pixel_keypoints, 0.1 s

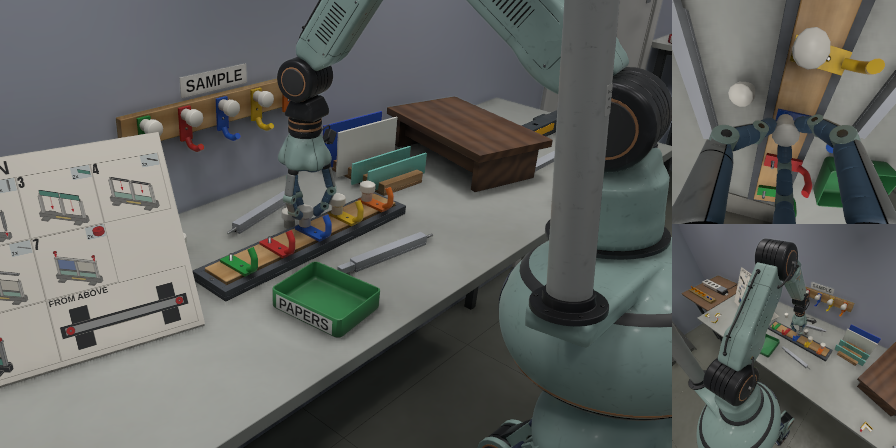R -59 -30 1315, -3 88 47, 51 42 -75, 25, tips 0 -18 146, 18 11 147, -18 11 146. Base. Camera 662, 4 -88 -47

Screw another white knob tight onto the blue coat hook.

R468388501468471498468482503t501516492i479486488m518488490
